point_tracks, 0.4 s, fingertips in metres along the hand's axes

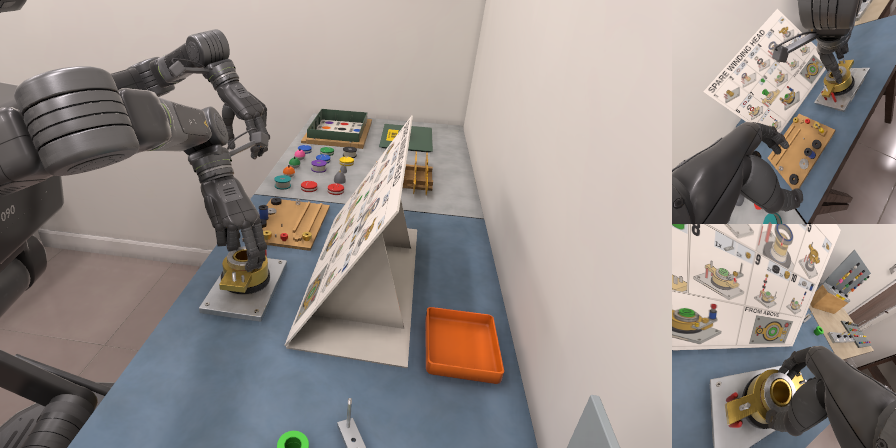R -162 52 818, -4 87 50, 59 42 -69, 53, tips 16 13 125, 24 81 125, 6 81 125, -10 42 56, -22 42 51. L -205 -170 1027, -3 87 50, -82 -31 48, 61, tips 15 -9 124, 24 -85 126, 6 -85 125, -10 -40 66, -21 -40 59. Base. Camera 533, 3 -87 -50
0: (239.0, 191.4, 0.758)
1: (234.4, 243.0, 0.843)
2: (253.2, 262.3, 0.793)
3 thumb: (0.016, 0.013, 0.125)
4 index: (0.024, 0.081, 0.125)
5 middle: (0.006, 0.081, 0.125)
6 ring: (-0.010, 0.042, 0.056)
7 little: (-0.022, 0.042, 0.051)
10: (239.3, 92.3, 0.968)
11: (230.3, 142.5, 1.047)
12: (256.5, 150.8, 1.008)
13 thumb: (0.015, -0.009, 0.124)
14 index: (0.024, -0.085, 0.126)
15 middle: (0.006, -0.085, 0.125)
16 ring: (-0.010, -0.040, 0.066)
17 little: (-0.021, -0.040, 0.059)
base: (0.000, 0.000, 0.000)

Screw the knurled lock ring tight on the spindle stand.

0: (238.9, 191.4, 0.759)
1: (239.1, 244.1, 0.841)
2: (247.8, 261.1, 0.796)
3 thumb: (0.015, 0.025, 0.123)
4 index: (0.024, 0.074, 0.125)
5 middle: (0.006, 0.074, 0.125)
6 ring: (-0.010, 0.043, 0.056)
7 little: (-0.021, 0.041, 0.051)
10: (239.3, 92.3, 0.968)
11: (230.2, 142.5, 1.047)
12: (256.5, 150.8, 1.008)
17 little: (-0.022, -0.040, 0.059)
